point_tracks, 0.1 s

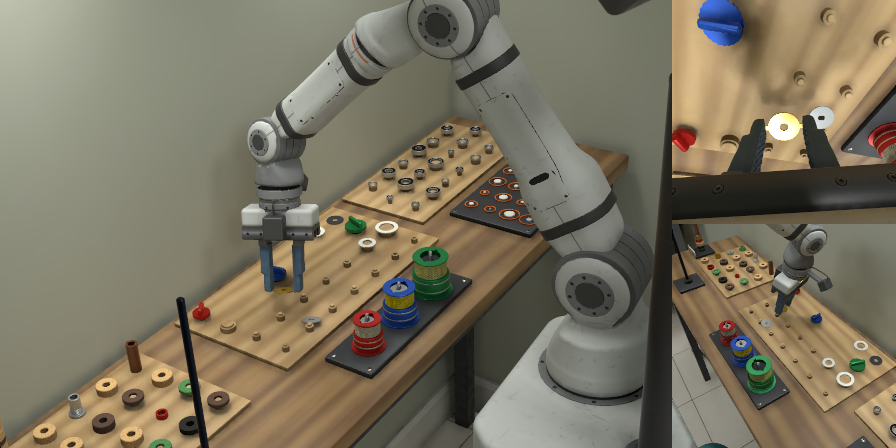R -80 91 1725, 4 98 21, 97 1 -23, 36. Camera 994, -7 -86 -50
0: (279.0, 205.9, 1.699)
1: (265.4, 281.8, 1.731)
2: (300.2, 282.7, 1.719)

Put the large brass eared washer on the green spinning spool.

0: (303.8, 183.8, 1.679)
1: (290.7, 260.6, 1.713)
2: (325.0, 259.5, 1.710)
